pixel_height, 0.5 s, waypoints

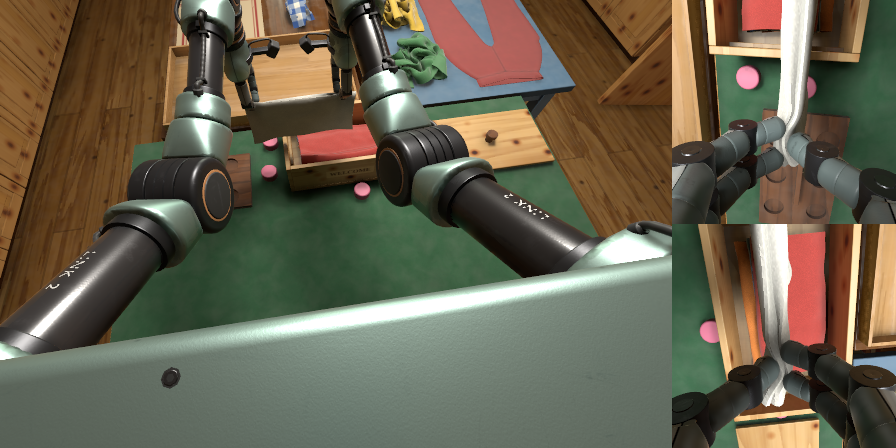R 14 506 556, -2 100 8, -16 -8 98, 1, tips 0 -12 146, 12 6 147, -12 6 147. L -186 507 524, -1 100 8, 16 8 -98, 1, tips 0 11 145, 12 -7 146, -12 -7 147. Base. Camera 769, 0 91 41, 100 0 0

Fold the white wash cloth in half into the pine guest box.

R341088264498500499499t500524487i500482491m500481491 L249099263500500500499t500478488i500517492m500517492 B553408500
